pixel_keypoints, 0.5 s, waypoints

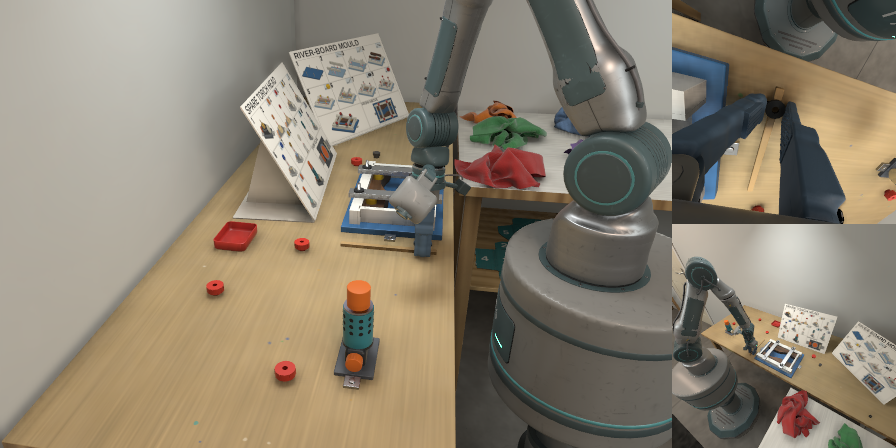R 176 52 1125, -2 95 33, -17 32 -93, 23. Base. Camera 598, 0 -88 -48

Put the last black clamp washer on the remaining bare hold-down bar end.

R590438494585521485586526504 B500500500
